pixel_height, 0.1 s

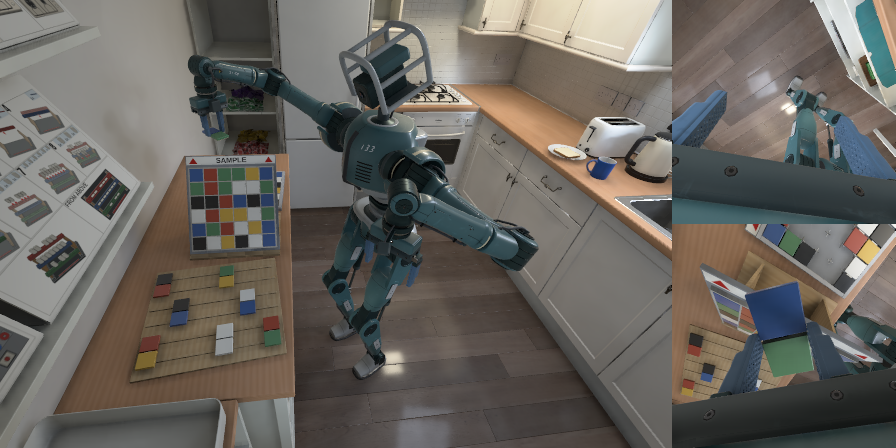R -409 480 1116, 1 100 1, 65 -1 76, 46. L 153 580 563, 0 100 0, -76 0 65, 110. Base. Camera 876, 2 62 78, 100 -4 0

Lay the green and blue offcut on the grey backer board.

R215129388500495500490 L388268296 B500500500
